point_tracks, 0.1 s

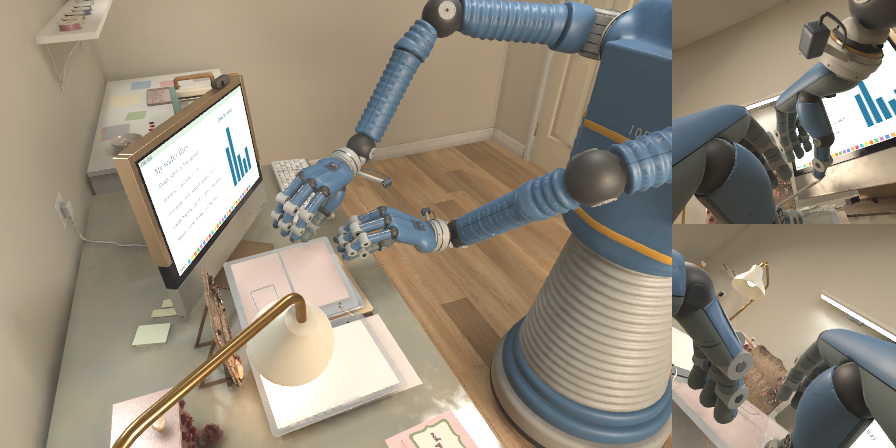R -90 22 1167, -50 86 7, -31 -11 -94, 60, tips 26 32 198, 37 118 200, 7 118 200, -22 119 194. L 34 60 1205, -88 45 15, 39 50 77, 46, tips 26 -39 198, 37 -111 200, 7 -111 200, -22 -112 194. Camera 815, -3 -83 -56
0: (322.9, 190.7, 1.159)
1: (305.4, 233.0, 1.205)
2: (293.2, 230.2, 1.129)
3: (0.026, 0.032, 0.198)
4: (0.037, 0.118, 0.200)
5: (0.007, 0.118, 0.200)
6: (-0.022, 0.119, 0.194)
10: (388.8, 225.1, 1.187)
11: (352.4, 251.4, 1.230)
12: (343.1, 239.7, 1.180)
13: (0.026, -0.039, 0.198)
14: (0.037, -0.111, 0.200)
15: (0.007, -0.111, 0.200)
16: (-0.022, -0.112, 0.194)

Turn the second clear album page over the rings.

0: (322.9, 190.8, 1.159)
1: (305.3, 233.0, 1.204)
2: (293.2, 230.2, 1.129)
4: (0.037, 0.118, 0.199)
10: (381.5, 227.2, 1.180)
11: (344.5, 252.8, 1.220)
12: (336.2, 242.7, 1.176)
13: (0.026, -0.044, 0.198)
14: (0.037, -0.106, 0.200)
15: (0.007, -0.105, 0.200)
16: (-0.022, -0.107, 0.194)
